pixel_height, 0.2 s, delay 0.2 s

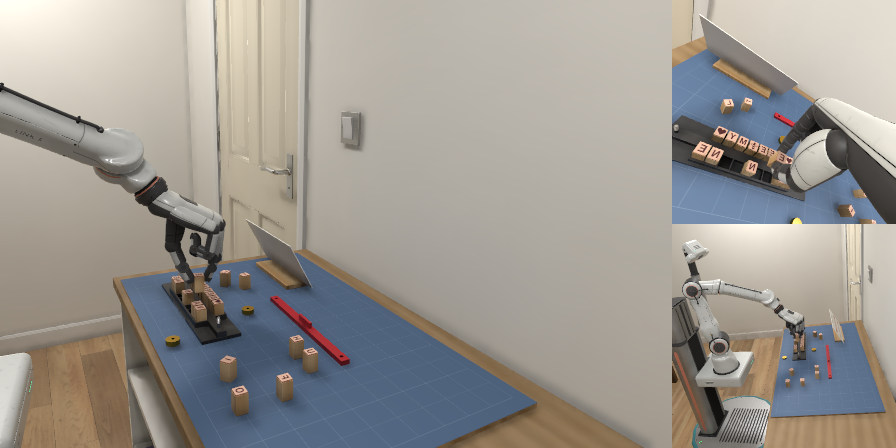R -277 384 1000, 3 100 0, 93 -2 37, 5, tips 21 47 176, 23 82 178, 9 64 89, -14 61 80, -31 59 72. Base. Camera 489, 1 26 97, 100 -3 0

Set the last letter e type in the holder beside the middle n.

R189275098500486502495t501512497i501489497m500500500r500500500l501500501 B500500500
